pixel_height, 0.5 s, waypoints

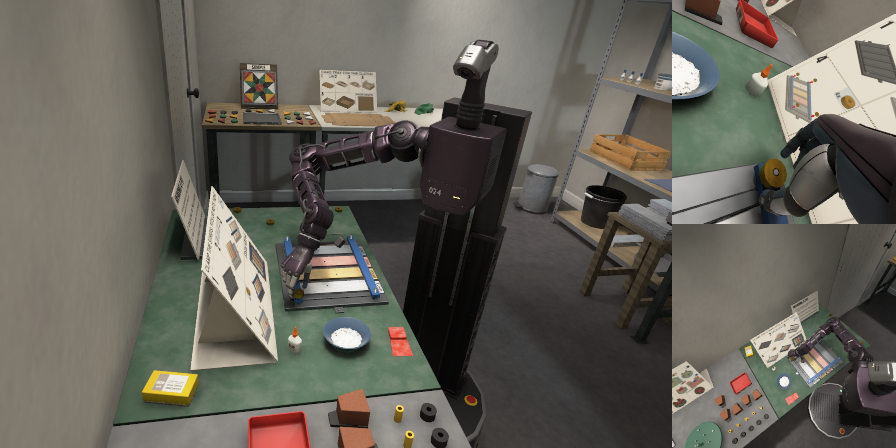R -50 709 974, 1 100 0, -55 0 -83, 26, tips 12 13 104, 12 66 105, 6 36 62, -8 33 55, -18 33 50. Base. Camera 765, 3 46 89, 100 -7 0

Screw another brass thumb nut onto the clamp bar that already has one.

R298278090500500500499t500500500i500500500m500500499r500500499l500500500 B500500500
